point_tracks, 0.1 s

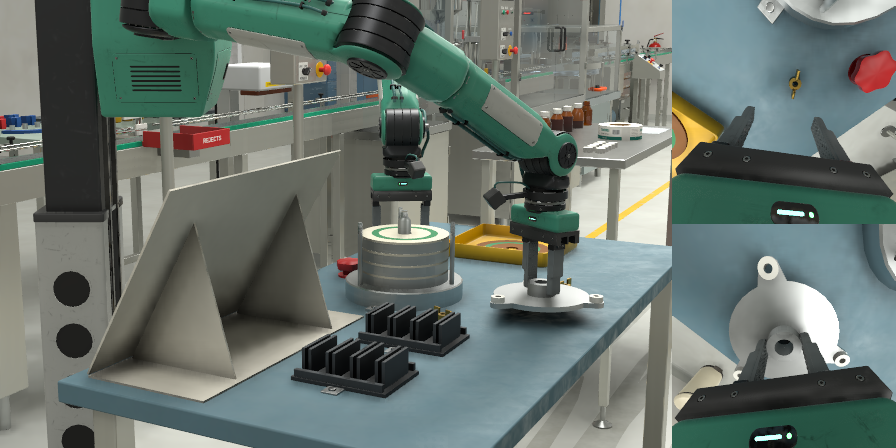R 326 94 1643, 0 98 20, -50 -17 85, 44. L 123 25 1973, 0 98 20, -100 2 -7, 77. Base. Camera 477, 0 -98 -20
0: (543.7, 207.8, 1.619)
1: (554.4, 286.8, 1.616)
2: (527.4, 277.8, 1.670)
10: (400.2, 173.6, 1.948)
11: (374.1, 236.4, 1.969)
12: (424.9, 235.5, 1.976)
base: (0.000, 0.000, 0.000)

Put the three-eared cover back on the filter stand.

0: (543.2, 173.8, 1.609)
1: (552.0, 252.5, 1.611)
2: (529.1, 245.9, 1.656)
10: (399.3, 173.3, 1.949)
11: (373.4, 236.2, 1.969)
12: (424.2, 235.2, 1.976)
